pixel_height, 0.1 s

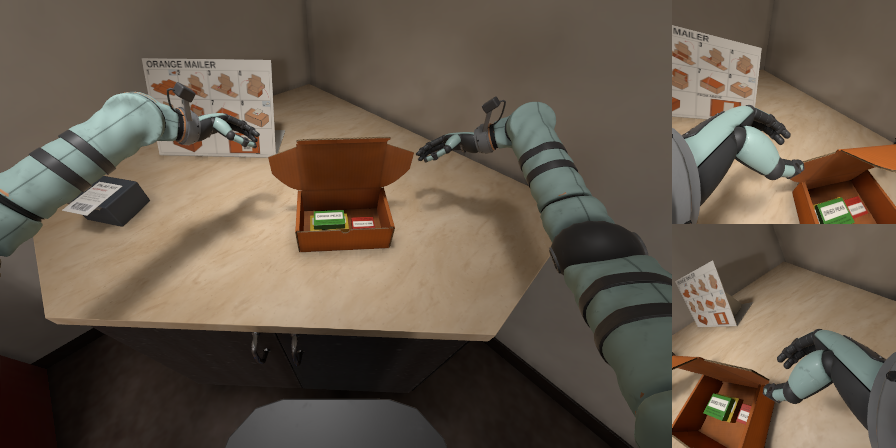R 216 361 544, -87 44 -23, -6 38 92, 35, tips 13 16 104, 18 63 105, 3 63 105. L -182 298 516, 84 54 5, 14 -14 -98, 34, tips 12 -16 104, 17 -63 105, 3 -63 105. Base. Head 0 45. Camera 533, 0 74 67, 100 0 0

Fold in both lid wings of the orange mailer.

R424155172500500500500t500500500i500500500m500500500 L253152198484504493501t500500500m500500500 B500500500
